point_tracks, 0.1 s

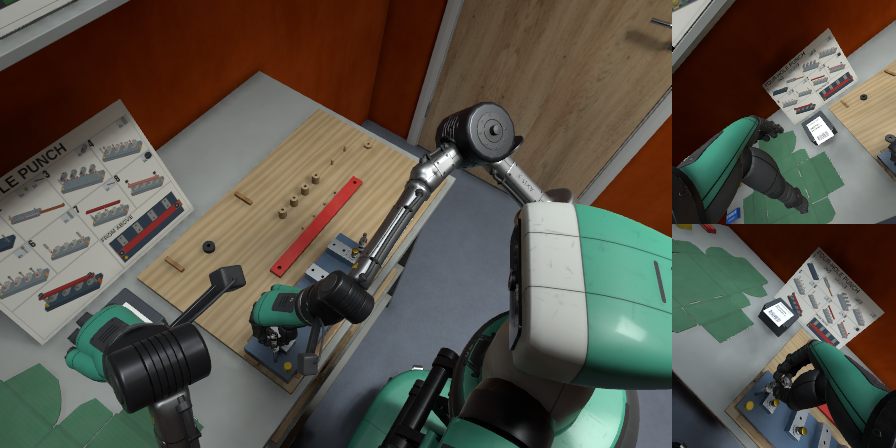R -107 198 833, -10 60 79, -94 -31 12, 7, tips 15 35 125, 25 56 126, 6 59 126, -10 43 57, -21 41 52. L -237 160 584, -9 55 83, 83 50 -25, 96, tips 15 12 123, 21 -106 124, 4 -106 125, -13 -107 122, -28 -104 102. Base. Camera 1813, 8 -55 -83
0: (272.9, 304.8, 0.738)
1: (280.7, 339.6, 0.831)
2: (266.1, 334.2, 0.835)
3: (0.015, 0.035, 0.125)
4: (0.025, 0.056, 0.126)
5: (0.006, 0.059, 0.126)
6: (-0.010, 0.043, 0.057)
7: (-0.021, 0.041, 0.052)
10: (110.1, 315.9, 0.484)
11: (175.5, 382.6, 0.569)
12: (106.3, 328.1, 0.598)
13: (0.015, 0.012, 0.123)
14: (0.021, -0.106, 0.124)
15: (0.004, -0.106, 0.125)
16: (-0.013, -0.107, 0.122)
17: (-0.028, -0.104, 0.102)
base: (0.000, 0.000, 0.000)

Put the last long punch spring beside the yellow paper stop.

0: (272.7, 310.3, 0.754)
1: (278.8, 342.9, 0.849)
2: (268.3, 339.1, 0.851)
3: (0.016, 0.044, 0.122)
4: (0.023, 0.050, 0.124)
5: (0.006, 0.056, 0.125)
6: (-0.011, 0.043, 0.057)
10: (109.6, 315.9, 0.485)
11: (175.0, 382.6, 0.570)
12: (105.9, 328.0, 0.599)
